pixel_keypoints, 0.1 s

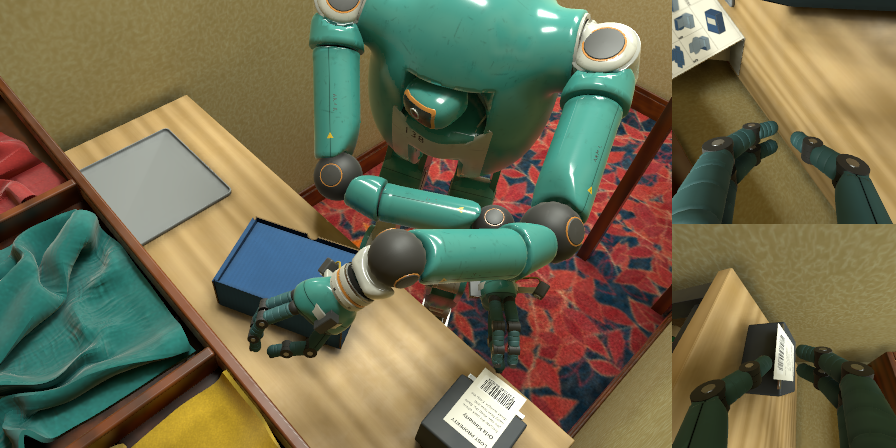R 261 214 887, -6 90 -42, -7 -43 -90, 26, tips 0 -22 145, 12 21 147, -12 21 147. L -96 168 792, -73 54 42, 68 62 39, 13, tips 0 16 145, 12 -14 146, -12 -14 147. Base. Camera 1669, 2 -63 -77

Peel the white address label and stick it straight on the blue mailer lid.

R659593500661705502666695498t500500500i500500500m500500500 L493615500441686501422666499t500500500i500500500m500500500 B498506494
